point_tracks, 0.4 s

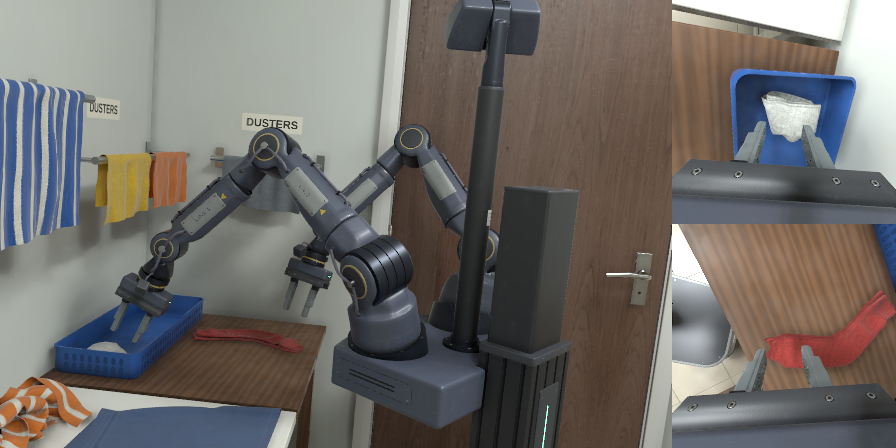R -103 218 1612, -34 94 -5, -88 -30 38, 44. L -472 241 1413, -48 87 15, -88 -48 1, 44. Base. Camera 552, 8 -99 -13
0: (311.0, 263.7, 1.618)
1: (305.7, 312.1, 1.599)
2: (284.6, 303.5, 1.624)
10: (148.5, 284.6, 1.394)
11: (113.1, 323.0, 1.413)
12: (138.0, 336.9, 1.412)
base: (0.000, 0.000, 0.000)

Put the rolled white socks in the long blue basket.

0: (311.0, 263.7, 1.618)
1: (305.7, 312.1, 1.599)
2: (284.5, 303.5, 1.624)
10: (151.7, 282.9, 1.394)
11: (114.9, 320.2, 1.412)
12: (139.4, 334.9, 1.411)
